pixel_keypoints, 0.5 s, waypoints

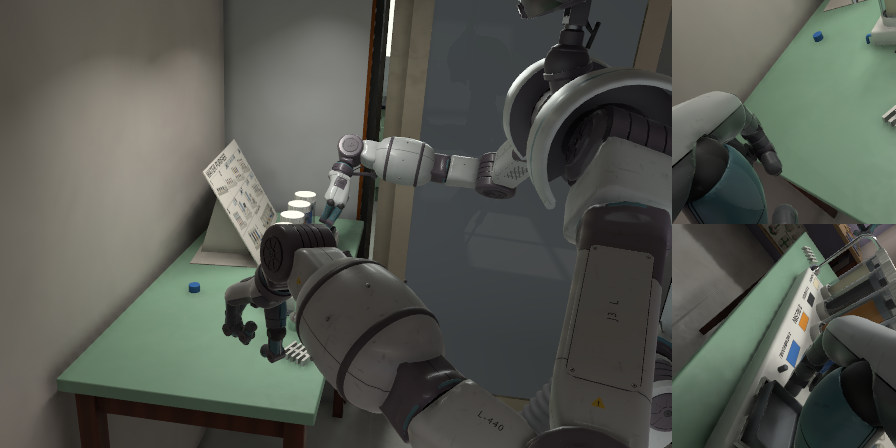R -30 12 1704, -36 87 34, -13 32 -94, 43, tips 21 15 153, 21 100 155, 9 56 79. L -136 211 939, -6 94 35, 74 27 -62, 18, tips 24 -31 133, 25 -86 136, 9 -54 93. Base. Camera 663, 6 -94 -34

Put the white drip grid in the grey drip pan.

R508443473496492477492504471t501495500i500506500m500498510 L419590500427695498410679502t500500500i500501499m500500500 B500500500
